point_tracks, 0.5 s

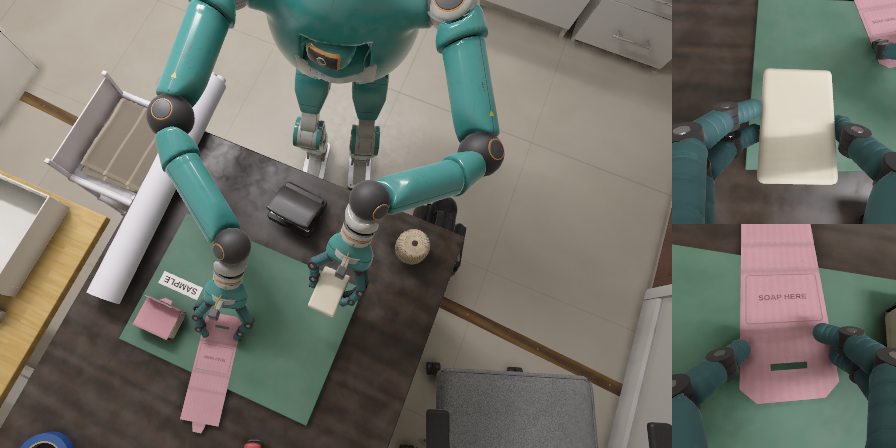R -253 237 1029, -22 83 52, -97 -23 -3, 57, tips 0 -36 144, 12 31 145, -12 45 146. L -3 138 954, -26 76 59, -91 -40 11, 53, tips 0 46 145, 12 -25 146, -12 -24 146. Base. Camera 1919, 1 -27 -96
0: (225.6, 289.5, 0.966)
1: (237.5, 334.4, 1.030)
2: (203.3, 326.5, 1.027)
3: (0.000, -0.036, 0.144)
4: (0.012, 0.031, 0.145)
5: (-0.012, 0.045, 0.146)
10: (350.3, 247.3, 0.884)
11: (317.5, 282.9, 0.958)
12: (350.0, 297.7, 0.950)
13: (0.000, 0.046, 0.145)
14: (0.012, -0.025, 0.146)
15: (-0.012, -0.024, 0.146)
base: (0.000, 0.000, 0.000)

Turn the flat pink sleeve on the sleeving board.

0: (222.0, 279.4, 0.974)
1: (241.3, 322.7, 1.039)
2: (205.8, 321.1, 1.033)
3: (0.000, -0.040, 0.146)
4: (0.012, 0.037, 0.146)
5: (-0.012, 0.032, 0.146)
10: (350.3, 247.6, 0.883)
11: (320.8, 284.7, 0.957)
12: (346.7, 296.4, 0.951)
13: (0.000, 0.034, 0.145)
14: (0.012, -0.016, 0.144)
15: (-0.012, -0.014, 0.144)
